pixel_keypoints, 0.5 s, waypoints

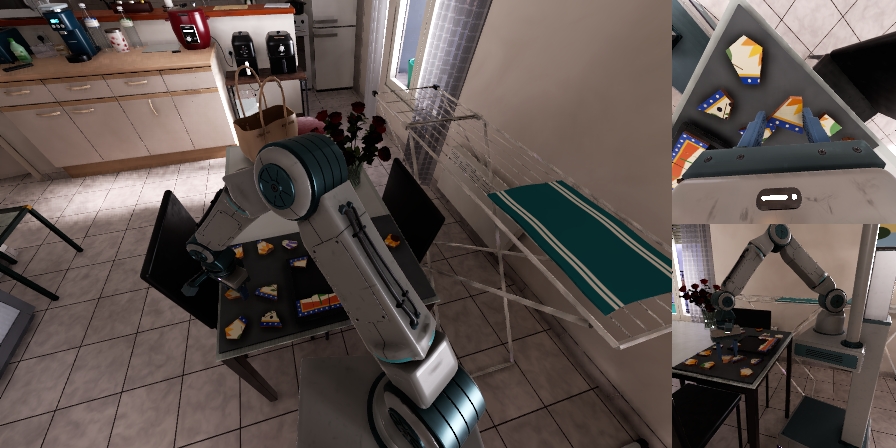R -286 193 731, 0 68 74, -88 -35 32, 52. Base. Camera 1490, 0 -68 -74

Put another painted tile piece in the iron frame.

R406551521416600506417572531 B500500500
